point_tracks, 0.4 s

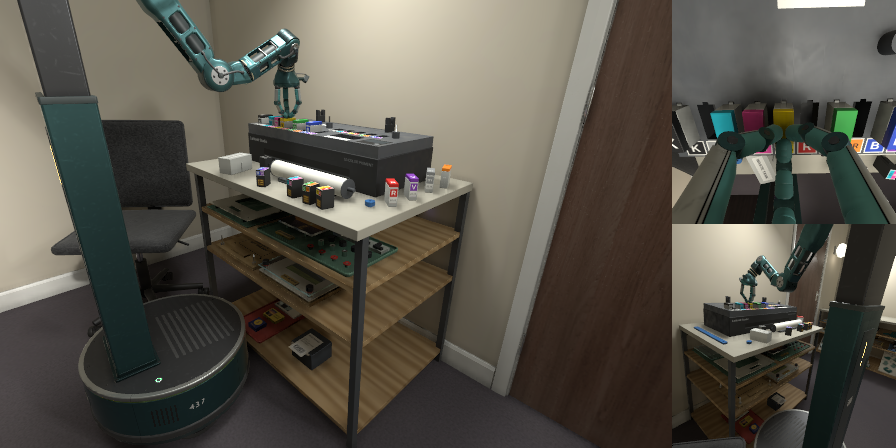R -178 -408 1313, -1 92 40, 24 39 -89, 5, tips 0 -11 152, 10 6 152, -9 5 152. Base. Camera 1107, 2 -92 -38
0: (285.3, 77.9, 1.266)
1: (286.5, 112.5, 1.325)
2: (287.3, 113.3, 1.302)
3: (0.000, -0.011, 0.152)
4: (0.010, 0.006, 0.152)
5: (-0.009, 0.005, 0.152)
base: (0.000, 0.000, 0.000)

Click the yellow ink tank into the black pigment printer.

0: (285.8, 84.9, 1.275)
1: (286.6, 119.0, 1.334)
2: (287.4, 119.8, 1.310)
3: (0.000, -0.012, 0.153)
4: (0.010, 0.005, 0.153)
5: (-0.010, 0.005, 0.153)
